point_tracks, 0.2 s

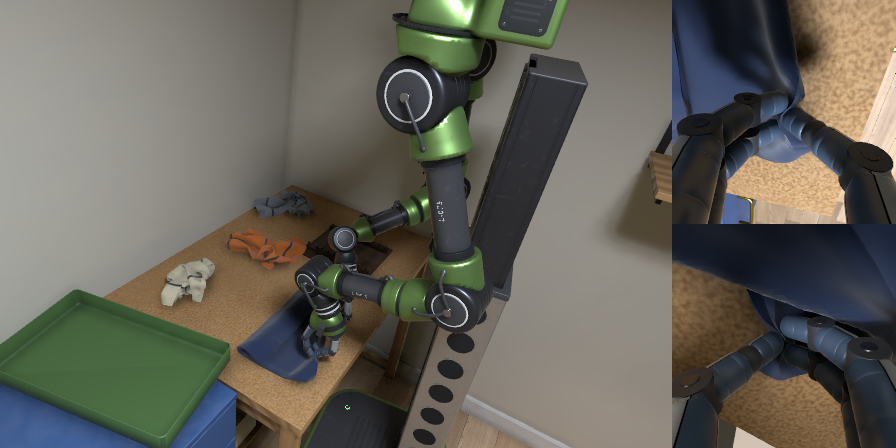R 11 264 1333, -15 81 57, -38 -58 72, 0, tips 0 -9 144, 12 6 146, -12 6 146. L -50 325 1148, -27 77 58, 83 50 -26, 0, tips 0 7 146, 12 -6 147, -12 -7 147. Base. Camera 939, 13 -84 -52
0: (345.4, 282.3, 1.264)
1: (340.1, 314.3, 1.326)
2: (337.5, 309.4, 1.340)
3: (0.000, -0.009, 0.144)
4: (0.012, 0.006, 0.146)
5: (-0.012, 0.006, 0.146)
10: (327.8, 319.8, 1.078)
11: (318.6, 352.1, 1.146)
12: (312.2, 347.6, 1.151)
13: (0.000, 0.007, 0.146)
14: (0.012, -0.006, 0.147)
15: (-0.012, -0.007, 0.147)
base: (0.000, 0.000, 0.000)

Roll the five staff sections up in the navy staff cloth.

0: (349.2, 279.5, 1.265)
1: (343.4, 311.0, 1.328)
2: (340.3, 306.2, 1.342)
3: (0.000, 0.010, 0.133)
4: (0.012, -0.012, 0.137)
5: (-0.012, -0.012, 0.137)
10: (327.9, 319.8, 1.078)
11: (318.7, 352.0, 1.146)
12: (312.3, 347.6, 1.151)
13: (0.000, -0.015, 0.133)
14: (0.012, 0.010, 0.139)
15: (-0.012, 0.010, 0.139)
